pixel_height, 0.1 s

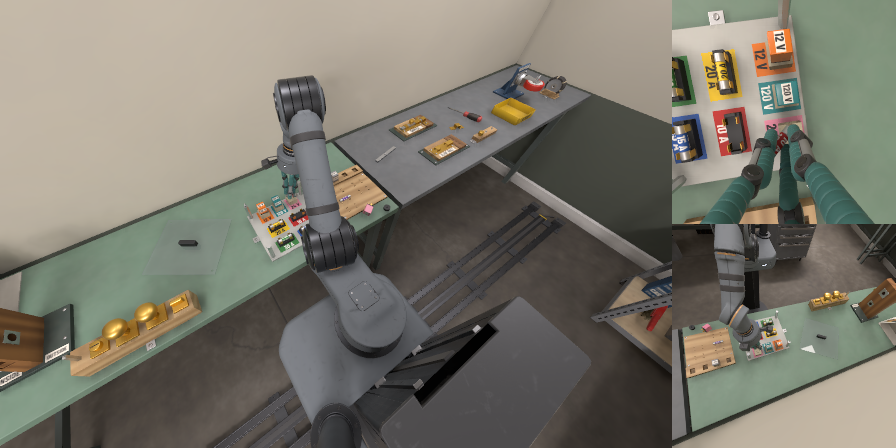R -181 686 620, -20 98 -4, -91 -17 38, 16. Base. Camera 753, 0 82 57, 100 0 0

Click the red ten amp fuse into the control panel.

R290195070499465513484
